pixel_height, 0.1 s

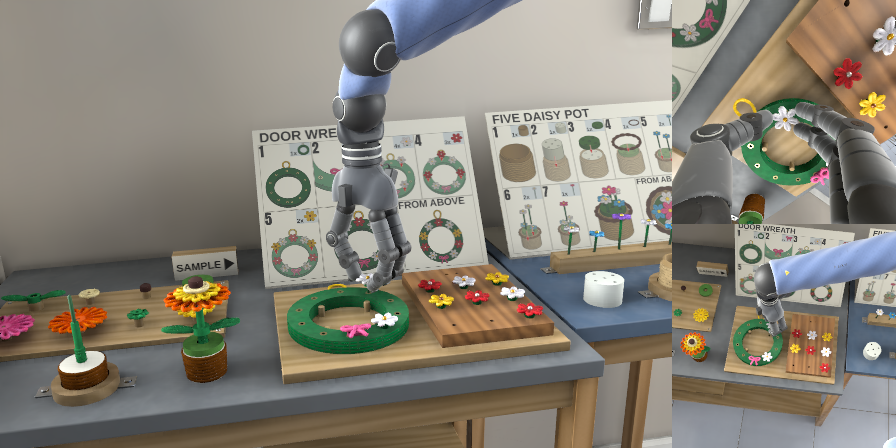R 32 371 905, 1 100 0, 75 -1 -67, 28, tips 0 -26 176, 15 24 177, -15 24 178. Camera 442, -1 30 95, 100 5 0

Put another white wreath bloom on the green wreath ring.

R366275065500500500485t500513496i500491497m500489497
